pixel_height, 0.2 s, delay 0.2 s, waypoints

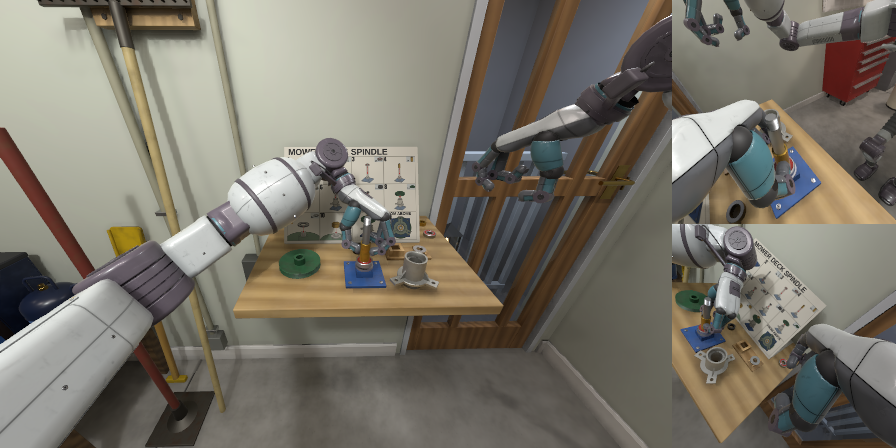R 344 162 431, 0 100 0, -42 0 91, 29, tips 24 24 133, 25 93 135, 8 54 93. L 71 315 441, -8 92 -38, -97 2 24, 8, tips 24 -37 133, 26 -75 135, 9 -56 78. Camera 380, 0 47 88, 100 0 0

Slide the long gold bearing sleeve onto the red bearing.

R504194218500500500501t500500501i500500500m500500500 L365253065500500500511t501509501i499489499m500501504
